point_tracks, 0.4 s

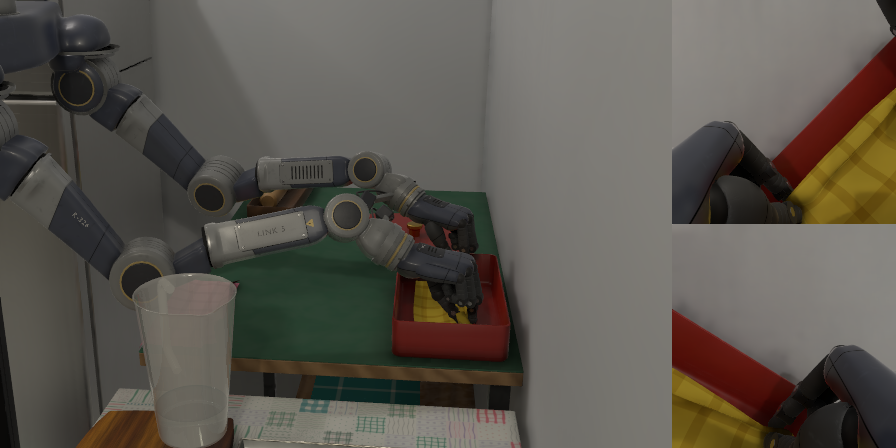R 199 138 1261, 39 90 21, 89 -31 -33, 0, tips 15 35 125, 17 49 125, 6 45 63, -10 43 56, -22 42 51. L 218 74 1447, 35 93 12, -81 24 53, 0, tips 13 -39 126, 17 -52 126, 6 -45 63, -10 -43 56, -22 -42 51. Base. Camera 590, 0 -95 -32
0: (439.5, 243.7, 1.236)
1: (462.2, 317.5, 1.265)
2: (474.9, 313.8, 1.258)
3: (0.015, 0.035, 0.125)
4: (0.017, 0.049, 0.125)
5: (0.006, 0.045, 0.063)
6: (-0.010, 0.043, 0.056)
7: (-0.022, 0.042, 0.051)
10: (439.2, 201.1, 1.432)
11: (457.6, 267.9, 1.452)
12: (468.0, 265.4, 1.441)
13: (0.013, -0.039, 0.126)
14: (0.017, -0.052, 0.126)
15: (0.006, -0.045, 0.063)
16: (-0.010, -0.043, 0.056)
17: (-0.022, -0.042, 0.051)
base: (0.000, 0.000, 0.000)

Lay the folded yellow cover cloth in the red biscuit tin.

0: (447.0, 254.4, 1.240)
1: (468.5, 327.9, 1.270)
2: (481.5, 324.4, 1.263)
3: (0.016, 0.048, 0.121)
4: (0.019, 0.037, 0.120)
5: (0.006, 0.044, 0.063)
7: (-0.021, 0.042, 0.051)
10: (446.0, 210.3, 1.436)
11: (463.5, 276.8, 1.457)
12: (474.0, 274.5, 1.446)
13: (0.017, -0.057, 0.120)
14: (0.020, -0.037, 0.120)
16: (-0.010, -0.043, 0.055)
17: (-0.021, -0.042, 0.051)
